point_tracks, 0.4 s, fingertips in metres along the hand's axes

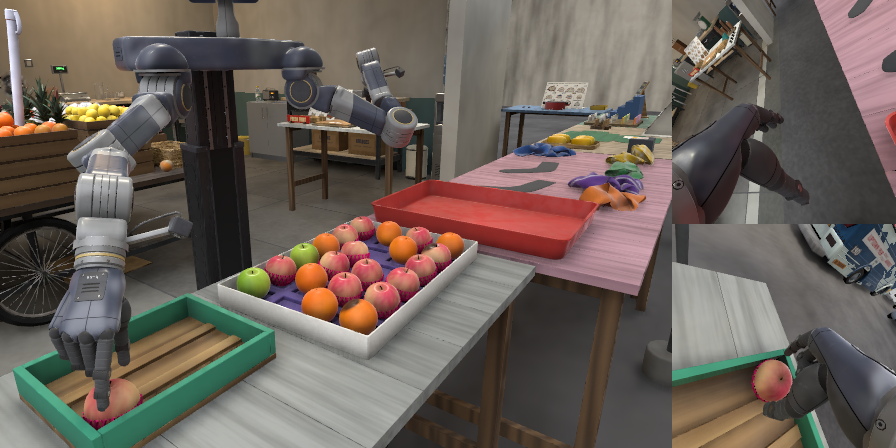R -283 195 607, 1 96 29, 14 29 -95, 52, tips 14 1 125, 14 92 126, 6 44 65, -10 42 57, -22 41 51. L 157 -367 1702, 1 95 31, -32 30 -90, 96, tips 15 12 123, 21 -106 124, 4 -106 125, -13 -107 122, -28 -104 102. Base. Camera 1257, -1 -95 -31
0: (98.2, 289.9, 0.572)
1: (121.2, 360.0, 0.641)
2: (104.2, 393.4, 0.573)
3 thumb: (0.014, 0.001, 0.125)
4 index: (0.014, 0.092, 0.126)
5 middle: (0.006, 0.044, 0.065)
6 ring: (-0.010, 0.042, 0.057)
7 little: (-0.022, 0.041, 0.051)
10: (379.4, 85.9, 1.665)
11: (374.8, 122.4, 1.650)
12: (382.6, 119.1, 1.754)
13 thumb: (0.015, 0.012, 0.123)
14 index: (0.021, -0.106, 0.124)
15 middle: (0.004, -0.106, 0.125)
16 ring: (-0.013, -0.107, 0.122)
17 little: (-0.028, -0.104, 0.102)
base: (0.000, 0.000, 0.000)

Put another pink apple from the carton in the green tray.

0: (145.4, 240.9, 0.641)
1: (155.4, 309.4, 0.709)
2: (159.0, 332.5, 0.644)
3 thumb: (0.015, -0.001, 0.124)
4 index: (0.015, 0.094, 0.126)
5 middle: (0.006, 0.044, 0.074)
6 ring: (-0.010, 0.041, 0.063)
7 little: (-0.021, 0.040, 0.058)
10: (379.2, 85.8, 1.665)
11: (374.6, 122.4, 1.650)
12: (382.4, 119.1, 1.754)
